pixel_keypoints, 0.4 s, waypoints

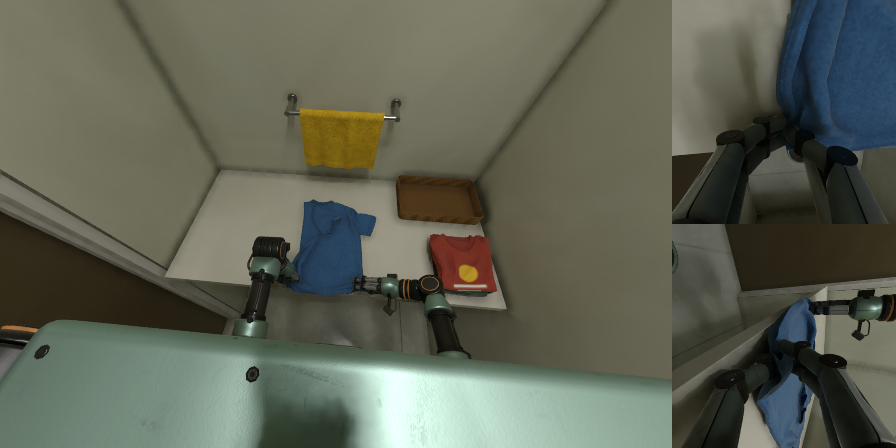R 71 210 760, -87 7 48, -43 -57 -70, 0, tips 0 -6 146, 12 1 146, -12 6 148. L -171 197 793, 2 55 84, 97 18 -15, 0, tips 0 9 146, 12 -5 147, -12 -5 147. Base. Head 5 57. Camera 790, 0 -54 -84

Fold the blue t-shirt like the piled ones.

R555594500t500531480i500477486m500473485 L442561494453582495448580494t500469481i500524486m500524486 B500500500
